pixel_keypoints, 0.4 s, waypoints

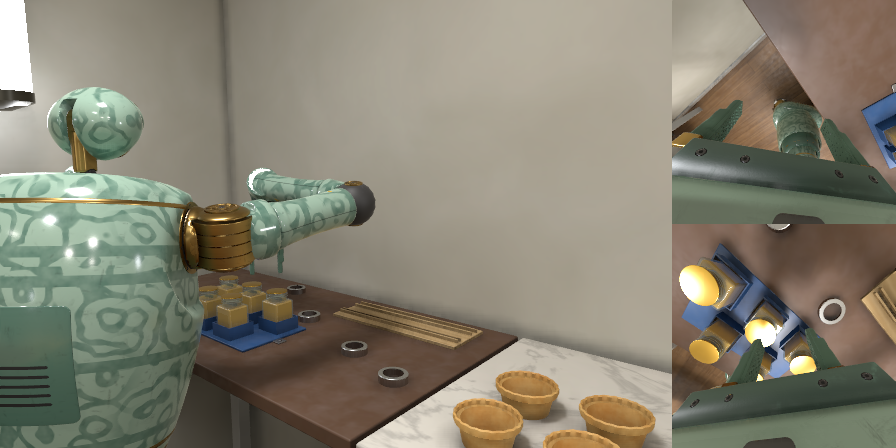R -177 113 1305, 1 99 15, 98 -4 21, 59. L -640 103 1326, 2 99 15, 100 -2 -7, 110. Base. Camera 435, -2 -99 -14

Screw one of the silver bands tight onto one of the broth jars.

R450498504440573480462563526 L248489500 B500500500
